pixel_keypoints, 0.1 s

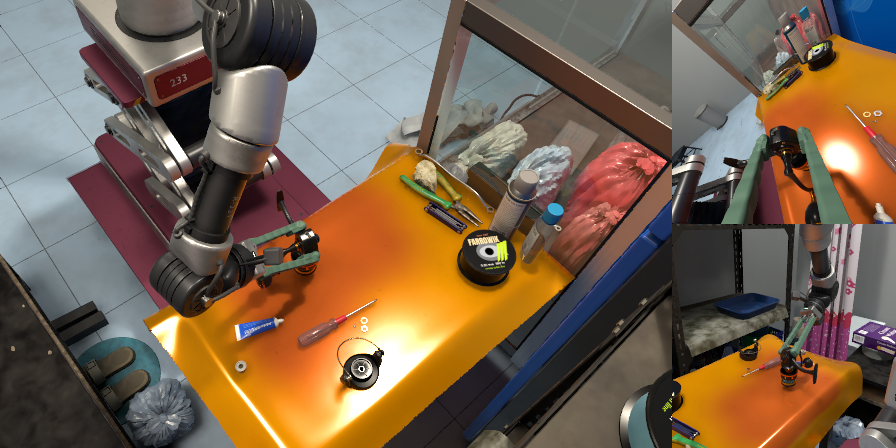R -56 33 940, 56 -17 81, 42 90 -10, 41. Camera 909, 4 -58 -82

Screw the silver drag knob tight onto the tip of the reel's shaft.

R426556501461510503475548505
